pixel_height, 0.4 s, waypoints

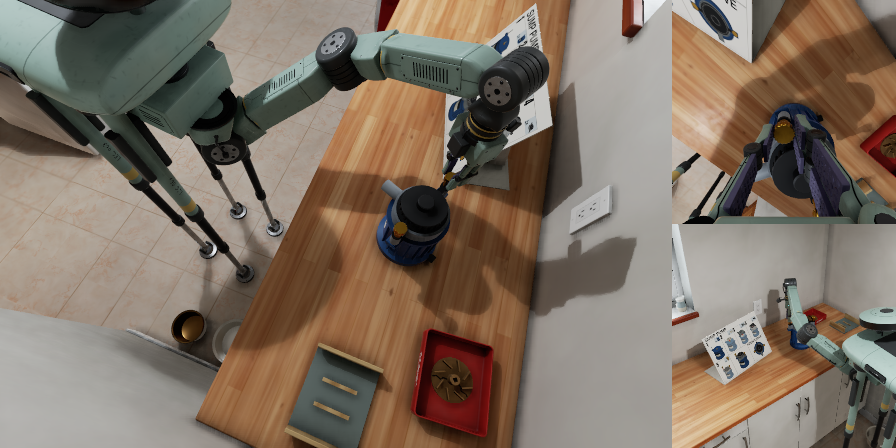R 263 576 376, 1 100 0, 39 0 -92, 25. Base. Camera 798, 2 91 41, 100 -2 0

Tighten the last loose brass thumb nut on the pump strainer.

R452173221501611501494 B500500500
